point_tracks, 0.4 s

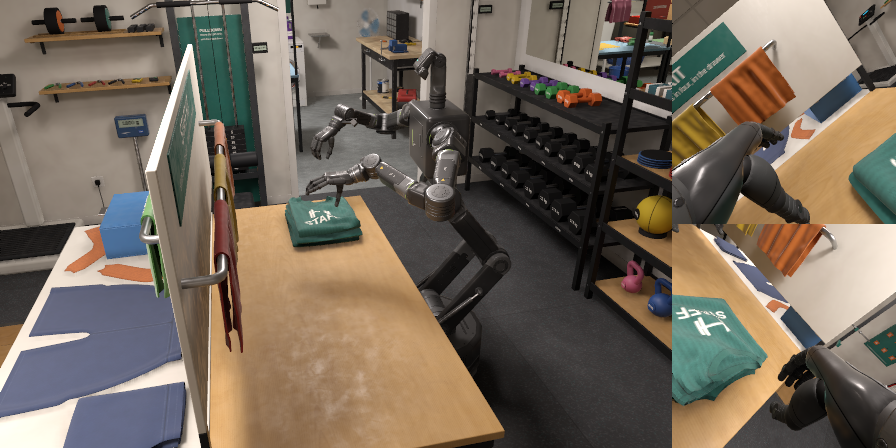R -57 -305 2457, -11 93 34, -80 13 -59, 30, tips 15 24 124, 21 69 125, 4 69 126, -13 70 121, -28 71 109. L -49 -99 1993, -47 80 38, 88 41 23, 96, tips 15 12 123, 21 -105 125, 4 -107 125, -12 -107 121, -28 -104 102. Base. Camera 1837, -3 -90 -44
0: (325.1, 129.3, 2.416)
1: (326.9, 155.3, 2.472)
2: (317.9, 155.9, 2.442)
3: (0.015, 0.024, 0.124)
4: (0.021, 0.069, 0.125)
5: (0.004, 0.069, 0.126)
6: (-0.013, 0.070, 0.121)
7: (-0.028, 0.071, 0.109)
10: (337.1, 168.9, 1.947)
11: (335.7, 202.8, 2.006)
12: (307.6, 189.5, 1.980)
13: (0.015, 0.012, 0.123)
14: (0.021, -0.105, 0.125)
15: (0.004, -0.107, 0.125)
16: (-0.012, -0.107, 0.121)
17: (-0.028, -0.104, 0.102)
base: (0.000, 0.000, 0.000)

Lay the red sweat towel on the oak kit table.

0: (325.1, 129.3, 2.416)
1: (326.9, 155.3, 2.472)
2: (317.9, 155.9, 2.443)
5: (0.004, 0.070, 0.125)
6: (-0.012, 0.070, 0.122)
7: (-0.028, 0.071, 0.110)
10: (337.1, 168.9, 1.947)
11: (335.7, 202.8, 2.006)
12: (307.6, 189.4, 1.980)
13: (0.015, 0.013, 0.123)
14: (0.021, -0.106, 0.124)
16: (-0.012, -0.107, 0.122)
17: (-0.028, -0.105, 0.102)
base: (0.003, 0.068, 0.013)
